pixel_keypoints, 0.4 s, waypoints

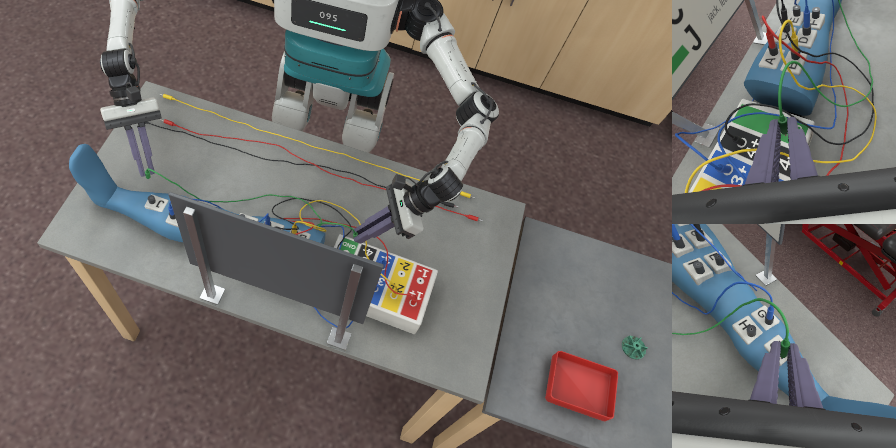R -468 -133 1490, 15 92 36, -91 27 -31, 11. L 58 27 1474, -71 44 55, -15 -85 50, 11. Base. Camera 1449, 8 -48 -87

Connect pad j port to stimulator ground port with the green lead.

R301374523317444507309446511 L552501530511524516512534520
